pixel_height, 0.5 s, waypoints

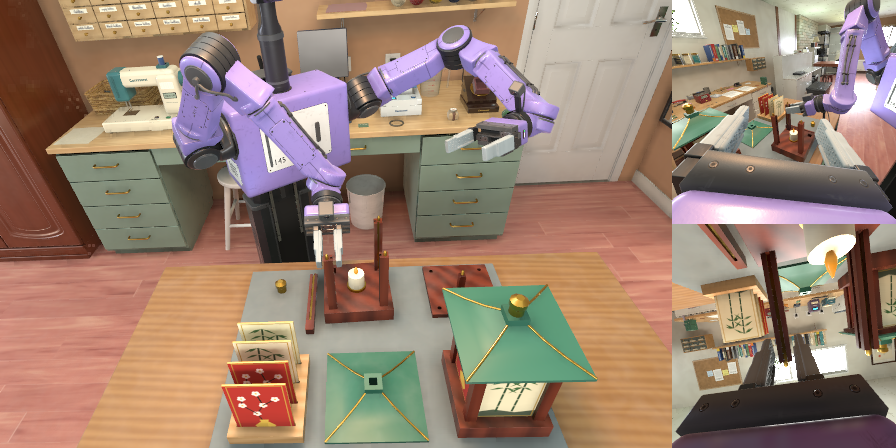R -51 566 616, 2 34 -94, 100 0 2, 29. L 249 417 772, -85 6 -52, -49 24 83, 94. Base. Camera 733, -4 61 79, 100 7 0

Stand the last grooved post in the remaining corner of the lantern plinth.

R327251175500500500500 L467148316 B500500500
